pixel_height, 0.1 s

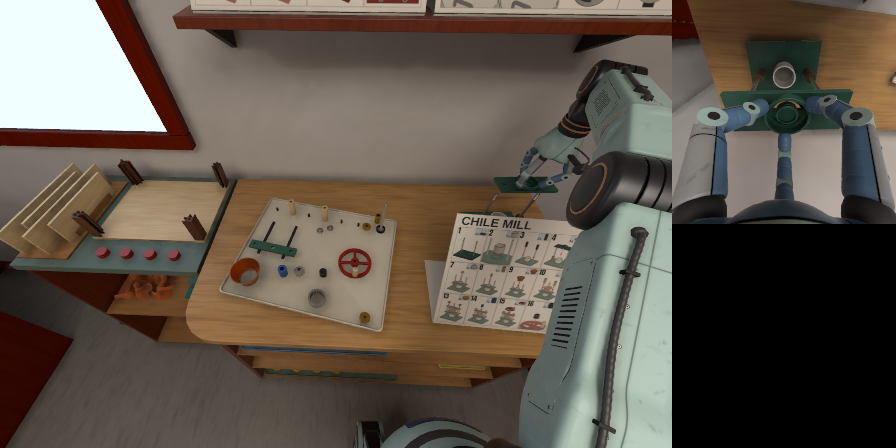R 525 476 543, -2 100 4, -86 -3 50, 49, tips 0 -28 146, 30 18 146, -29 18 147. Base. Camera 701, 0 77 63, 100 0 0

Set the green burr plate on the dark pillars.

R529180221501500500485t500513495i474490489m526490489 B500500500
